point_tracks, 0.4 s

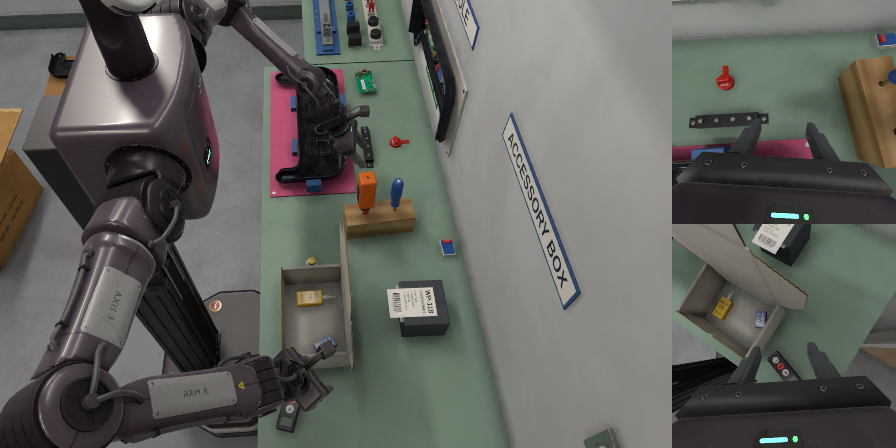R -42 305 1007, 27 22 94, 65 68 -35, 66. L 77 -202 1450, 52 48 71, -6 85 -52, 64. Base. Camera 1189, 0 -56 -83
0: (293.2, 378.4, 0.894)
1: (300.7, 357.8, 1.022)
2: (327.8, 391.0, 0.992)
10: (340.3, 128.1, 1.364)
11: (361.0, 164.7, 1.428)
12: (362.0, 142.3, 1.471)
base: (0.000, 0.000, 0.000)

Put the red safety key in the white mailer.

0: (293.2, 378.4, 0.894)
1: (300.8, 357.7, 1.022)
2: (327.8, 390.9, 0.992)
10: (357.6, 115.2, 1.429)
11: (379.2, 148.5, 1.494)
12: (376.1, 128.0, 1.539)
